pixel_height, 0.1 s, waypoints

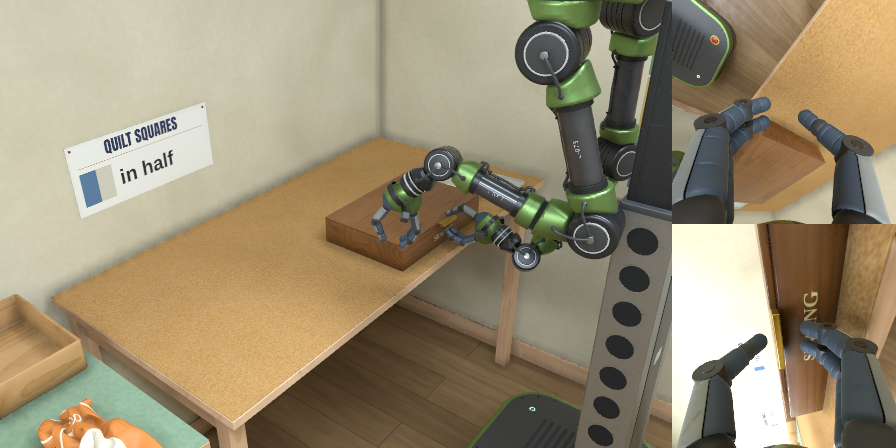R 297 893 1638, -75 17 64, 13 98 -11, 36, tips 0 -27 146, 12 26 147, -12 26 147. L 112 782 1368, -16 98 13, -98 -17 8, 30, tips 0 25 145, 12 -23 146, -12 -23 146. Base. Camera 965, -2 48 88, 100 4 0

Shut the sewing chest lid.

R459225073500500500553t500472500i500528500m500529500 L392237183500500500557t500531500i500468500m500469500 B500500500
